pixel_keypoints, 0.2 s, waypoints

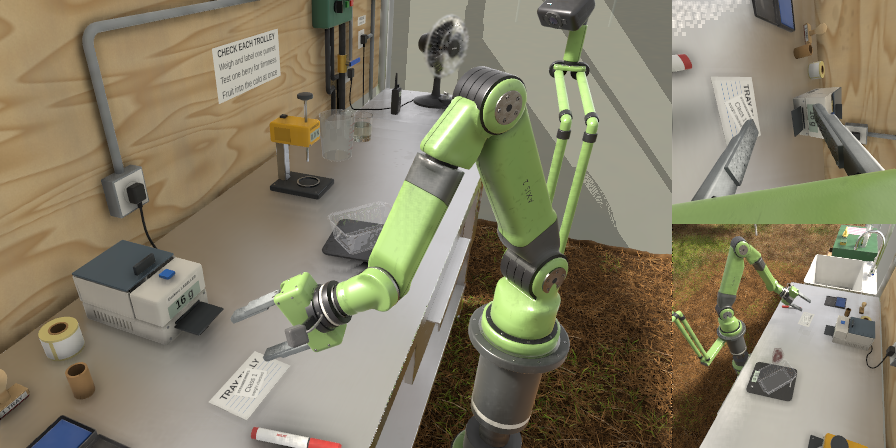R -128 174 767, -82 39 43, -54 -78 -32, 73. Camera 647, -1 -86 -50

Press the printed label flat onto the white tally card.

R483622489444698497398613484
